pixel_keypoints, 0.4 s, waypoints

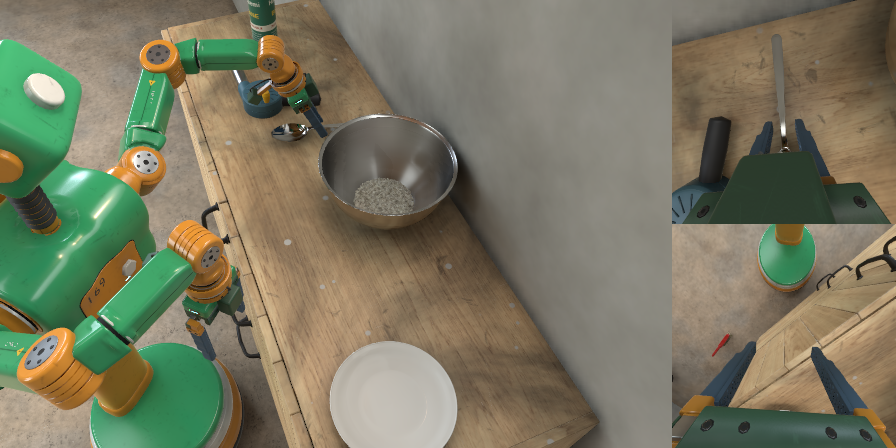R -177 166 876, 0 60 80, 40 -73 55, 80. L -36 -220 1238, 38 45 81, 25 79 -56, 32. Camera 878, 0 -60 -80

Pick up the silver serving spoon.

R375597500372695500404617500 L460307506486369508480344507
